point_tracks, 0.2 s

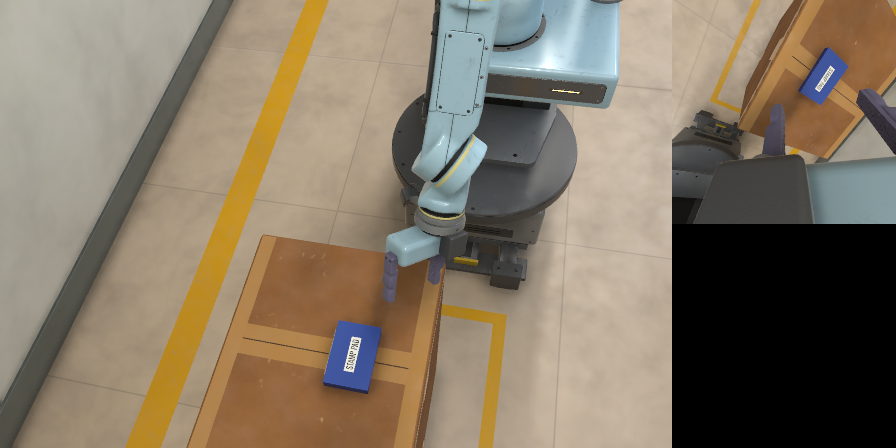R 139 76 999, -5 84 53, -83 26 -49, 72. Camera 1497, -8 -57 -82
0: (440.8, 204.6, 0.935)
1: (453.7, 265.8, 1.021)
2: (405.7, 284.8, 0.976)

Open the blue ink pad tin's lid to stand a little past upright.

0: (428.5, 220.6, 0.958)
1: (445.3, 286.2, 1.031)
2: (389.8, 295.5, 1.001)
